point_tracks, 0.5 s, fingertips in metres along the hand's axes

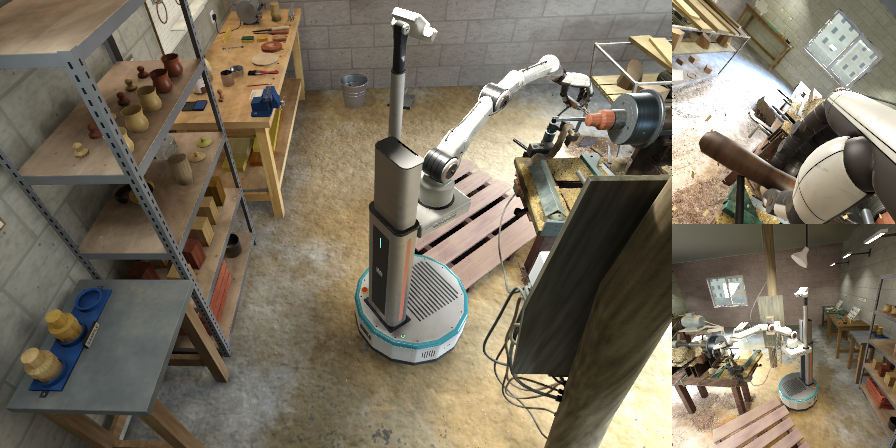R 1182 -604 2032, 38 67 63, 92 -34 -19, 26, tips 21 38 177, 29 85 178, 7 85 178, -18 81 172, -39 83 155. Base. Camera 1387, -5 -69 -72
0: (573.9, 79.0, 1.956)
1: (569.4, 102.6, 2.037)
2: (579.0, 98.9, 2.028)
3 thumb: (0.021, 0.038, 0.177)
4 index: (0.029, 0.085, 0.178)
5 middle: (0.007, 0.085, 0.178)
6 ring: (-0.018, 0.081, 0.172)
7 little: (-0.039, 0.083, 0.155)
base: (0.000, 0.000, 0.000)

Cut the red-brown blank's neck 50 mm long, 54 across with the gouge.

0: (574.5, 79.1, 1.953)
1: (571.6, 102.2, 2.032)
2: (578.1, 99.7, 2.026)
3 thumb: (0.016, 0.065, 0.168)
4 index: (0.028, 0.071, 0.173)
5 middle: (0.007, 0.074, 0.173)
6 ring: (-0.017, 0.078, 0.172)
